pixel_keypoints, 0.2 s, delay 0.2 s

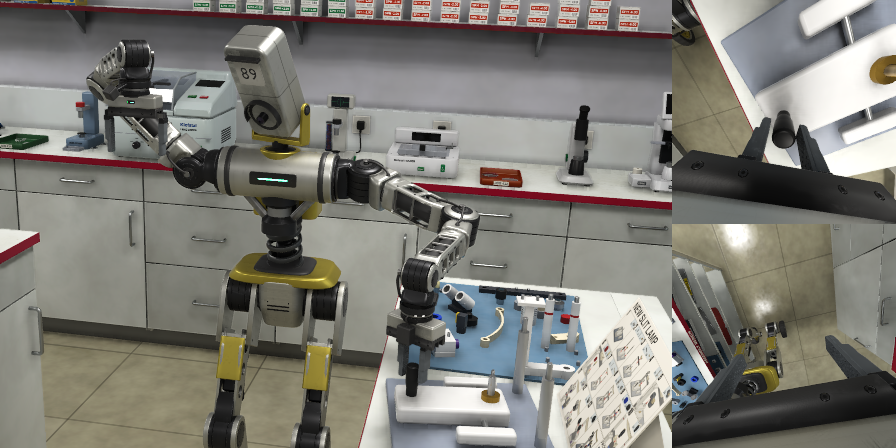R -448 -171 1828, -4 96 28, -98 -8 15, 110. L 155 300 1638, -3 96 28, 76 21 -61, 37. Base. Camera 846, 4 -96 -28

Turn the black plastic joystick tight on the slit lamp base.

L579638500583724503568715497 B500500500
